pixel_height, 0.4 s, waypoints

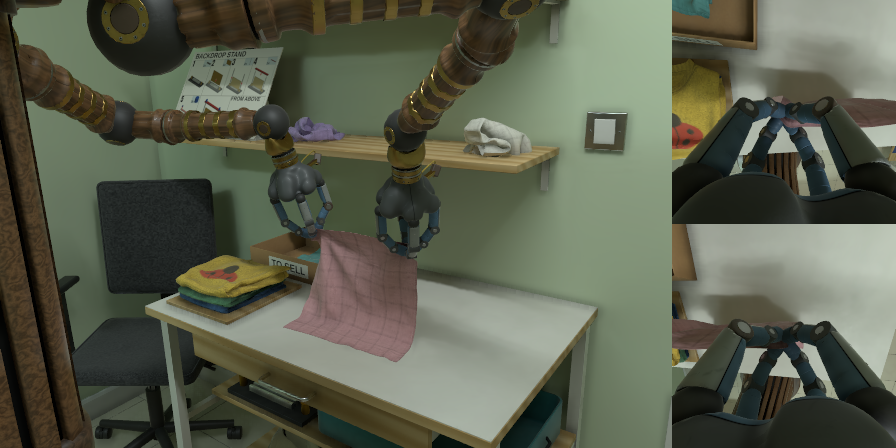R 142 403 1175, 6 95 30, 9 30 -95, 5, tips 0 -13 175, 9 -2 173, -1 11 173, -11 1 173. L -74 403 1343, 27 95 14, 94 -29 16, 3, tips 0 12 175, 10 3 174, 1 -11 176, -10 -2 174. Base. Camera 617, -1 28 96, 100 4 0

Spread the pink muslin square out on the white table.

R417256185515499489495t500514490i479502485m501480487r521499486 L321237186514501488497t500484489i477497483m499527480r524502482 B500500500
